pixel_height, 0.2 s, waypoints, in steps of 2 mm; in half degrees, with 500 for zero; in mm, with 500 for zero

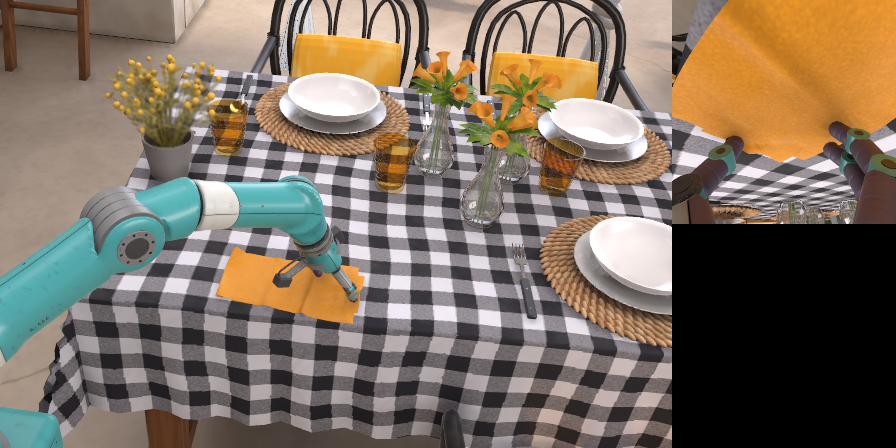R 65 851 985, 33 89 30, -62 -3 78, 67, tips 0 -40 122, 10 42 123, -10 39 123. Camera 1628, 4 59 80, 100 -7 0

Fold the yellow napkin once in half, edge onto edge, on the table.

R335283388499512499507t500495500i500502500m500505500
